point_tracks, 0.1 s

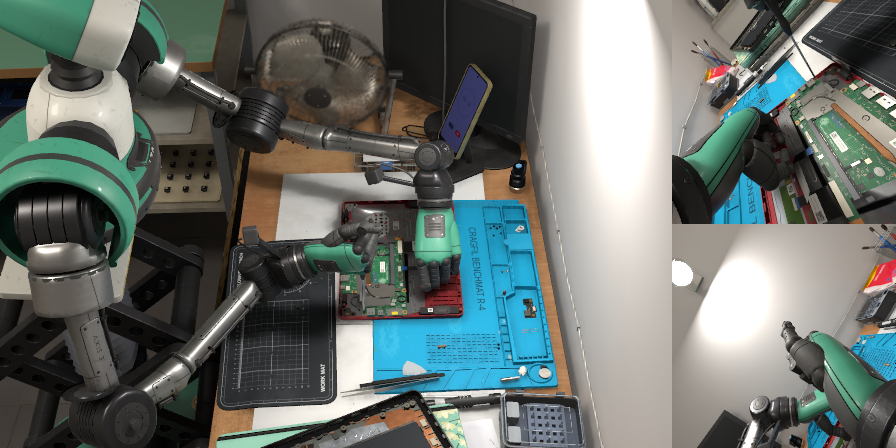R 69 -22 1533, 66 -72 21, 64 40 -65, 0, tips 54 100 77, 23 46 56, 5 45 53, -12 42 47, -29 40 44. L 156 99 1698, 5 72 69, 3 -69 72, 1, tips 18 -35 106, 18 -59 108, 7 -43 74, -10 -40 65, -21 -39 59. Base. Camera 1246, -6 -73 -68
0: (328.5, 265.2, 1.507)
1: (375.0, 206.6, 1.539)
2: (383.7, 211.5, 1.526)
3: (0.054, 0.100, 0.077)
4: (0.023, 0.046, 0.056)
5: (0.005, 0.045, 0.053)
6: (-0.012, 0.042, 0.047)
7: (-0.029, 0.040, 0.044)
10: (426.1, 230.6, 1.615)
11: (425.2, 275.9, 1.705)
12: (425.6, 284.8, 1.690)
13: (0.018, -0.035, 0.106)
14: (0.018, -0.059, 0.108)
15: (0.007, -0.043, 0.074)
16: (-0.010, -0.040, 0.065)
17: (-0.021, -0.039, 0.059)
base: (0.000, 0.000, 0.000)

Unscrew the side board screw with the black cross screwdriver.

0: (334.0, 269.7, 1.502)
1: (369.3, 205.8, 1.544)
2: (379.5, 209.5, 1.533)
3: (0.055, 0.100, 0.077)
4: (0.023, 0.048, 0.055)
5: (0.005, 0.047, 0.052)
6: (-0.013, 0.043, 0.047)
7: (-0.029, 0.042, 0.043)
10: (426.0, 233.1, 1.619)
11: (424.7, 277.4, 1.711)
12: (425.2, 287.0, 1.695)
14: (0.017, -0.062, 0.111)
15: (0.006, -0.044, 0.075)
16: (-0.010, -0.040, 0.066)
17: (-0.021, -0.038, 0.059)
